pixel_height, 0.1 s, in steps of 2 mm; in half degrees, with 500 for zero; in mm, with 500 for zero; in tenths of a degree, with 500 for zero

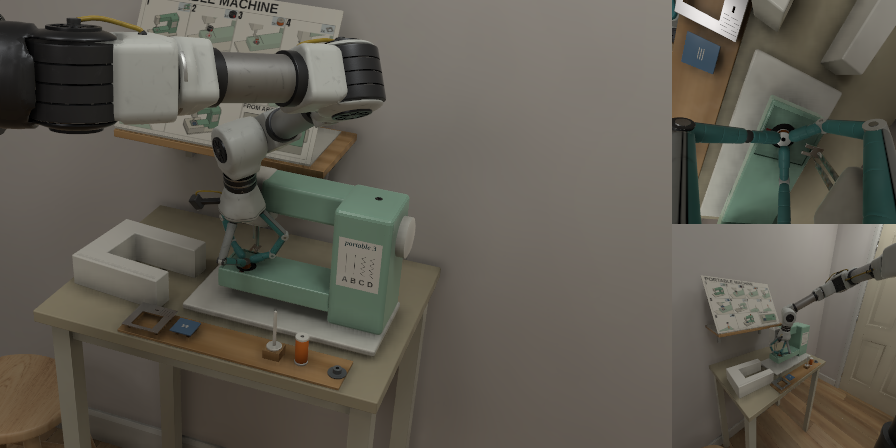R -116 887 1459, 6 98 17, 41 -18 89, 13, tips 0 -12 165, 12 7 167, -11 7 167. Base. Camera 1757, 3 47 88, 100 -6 0

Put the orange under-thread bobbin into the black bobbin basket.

R246272432500500500487t500502499i497499498m503498498 B500500500
